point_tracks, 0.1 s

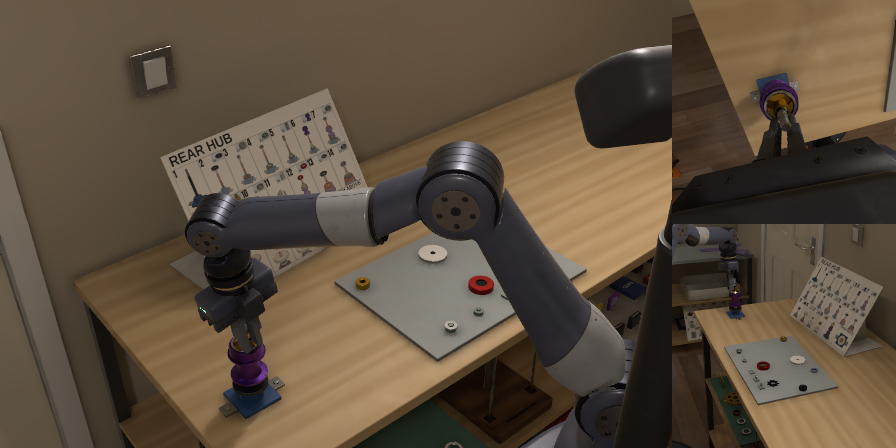R -131 177 1212, 14 78 61, 73 -49 47, 11. Base. Camera 938, -4 -84 -54
0: (232.0, 280.9, 1.139)
1: (241.1, 344.7, 1.205)
2: (256.9, 333.4, 1.219)
base: (0.000, 0.000, 0.000)

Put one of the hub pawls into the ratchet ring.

0: (235.4, 279.6, 1.143)
1: (244.1, 343.1, 1.208)
2: (254.4, 336.1, 1.218)
